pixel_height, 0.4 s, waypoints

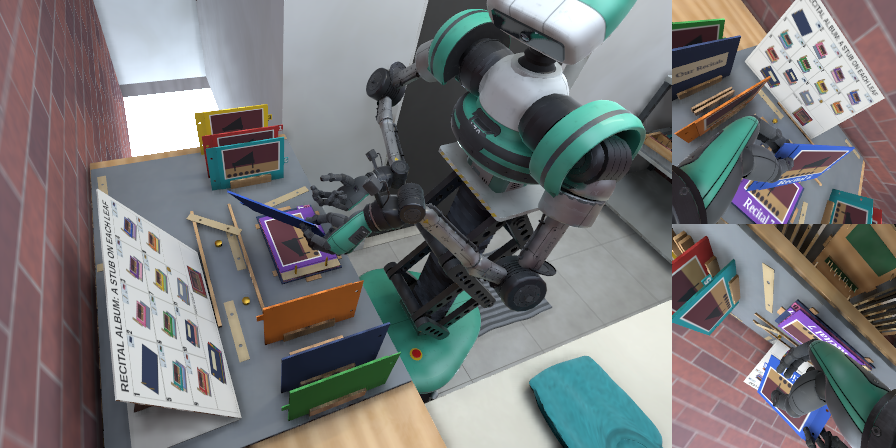R 38 724 781, -81 -49 -33, -46 87 -18, 26, tips 15 26 124, 23 67 125, 6 67 125, -10 40 66, -22 39 60. L 14 654 581, -72 37 59, 37 -52 77, 0, tips 15 -41 124, 24 -54 125, 7 -54 125, -10 -42 56, -22 -42 51. Base. Camera 868, 8 74 67, 99 -11 0

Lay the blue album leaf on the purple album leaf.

R319184145500500500501t500500500i500500500m500500500r500500500l500500500 L292213220530546481500t503474489i497511495m499512494r500500501l501501501 B500500500
